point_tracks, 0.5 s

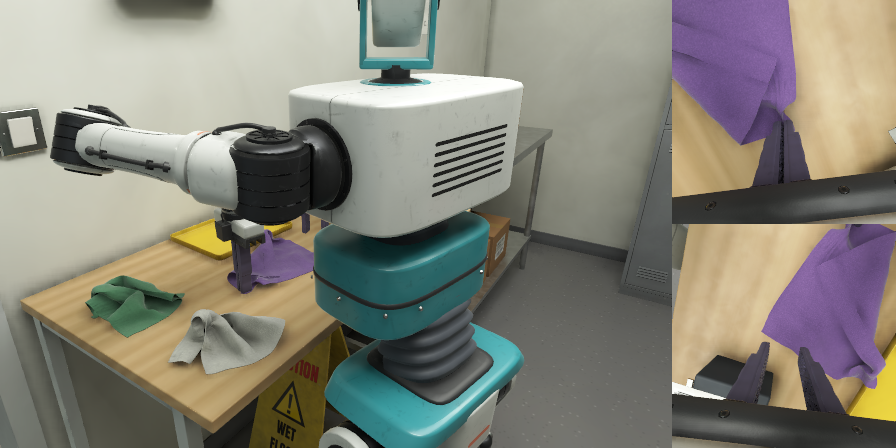R -50 12 1160, 0 92 39, -92 -15 36, 40. L -200 134 1044, 1 92 39, 64 29 -71, 2. Base. Camera 536, -1 -92 -38
0: (313.4, 180.4, 1.113)
1: (325.7, 229.6, 1.149)
2: (303.5, 225.9, 1.171)
10: (238.7, 234.1, 0.997)
11: (246.0, 286.2, 1.036)
12: (240.9, 282.4, 1.052)
base: (0.000, 0.000, 0.000)

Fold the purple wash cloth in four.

0: (317.8, 195.9, 1.117)
1: (328.5, 245.7, 1.146)
2: (309.6, 239.4, 1.180)
10: (238.6, 235.6, 0.997)
11: (245.9, 287.7, 1.036)
12: (240.9, 283.9, 1.051)
